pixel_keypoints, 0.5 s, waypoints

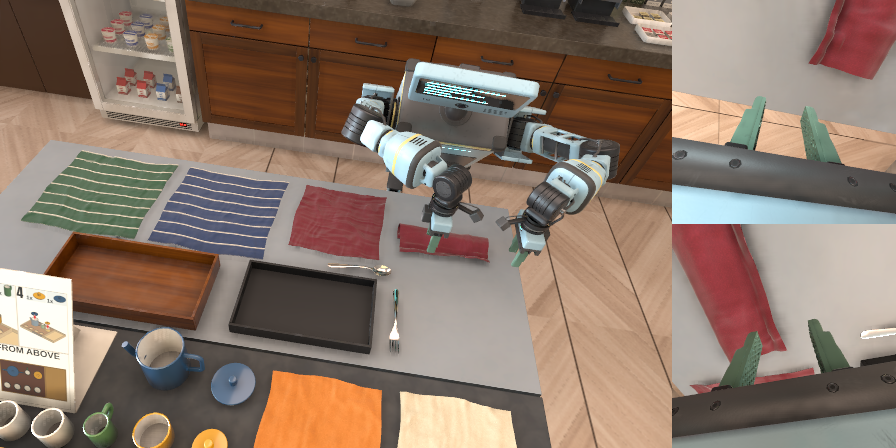R 257 42 1252, -9 67 74, -13 72 -68, 52. L 479 84 1241, -8 66 74, 12 -73 67, 40. Base. Camera 1010, 9 -68 -73

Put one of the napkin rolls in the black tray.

R617462523605492523605524519 L708489505688523504692548503 B500500500
